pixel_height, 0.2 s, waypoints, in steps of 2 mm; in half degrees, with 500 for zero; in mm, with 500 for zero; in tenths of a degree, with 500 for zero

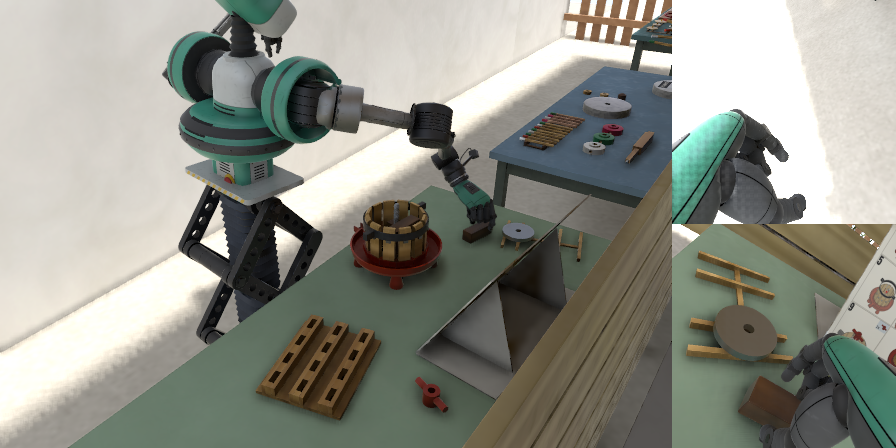R 397 897 1466, 16 99 -4, 60 -13 -79, 32, tips 15 15 124, 15 79 125, 6 43 74, -10 40 66, -22 39 60. L -239 541 2094, 0 100 -1, -42 -1 -91, 22, tips 15 -21 124, 15 -73 125, 7 -43 74, -10 -40 66, -21 -39 59. Base. Camera 1695, -2 52 86, 100 3 0

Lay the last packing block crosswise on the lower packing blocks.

R480224396500500500501t500500500i500500500m500500500r500500499l500500500 L273051577500500500501t500500500i500501500m500500500r500500500l500500500
